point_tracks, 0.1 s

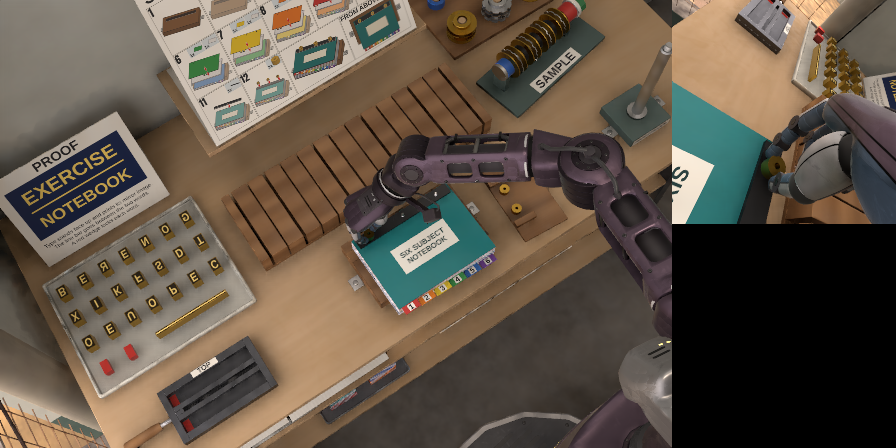R 56 15 1427, 10 37 93, -92 39 -6, 1, tips 7 29 104, 21 49 105, 5 38 59, -9 35 52, -18 34 47. Base. Camera 1413, -9 -38 -92
0: (362.9, 204.9, 1.316)
1: (373.2, 229.4, 1.428)
2: (361.8, 234.2, 1.426)
3: (0.007, 0.029, 0.104)
4: (0.021, 0.049, 0.105)
5: (0.005, 0.038, 0.059)
6: (-0.009, 0.035, 0.052)
7: (-0.018, 0.034, 0.047)
base: (0.000, 0.000, 0.000)

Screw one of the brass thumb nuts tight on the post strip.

0: (363.0, 204.9, 1.316)
1: (373.0, 229.6, 1.428)
2: (362.4, 234.1, 1.427)
3: (0.017, 0.040, 0.100)
4: (0.017, 0.039, 0.101)
5: (0.005, 0.038, 0.058)
7: (-0.017, 0.034, 0.047)
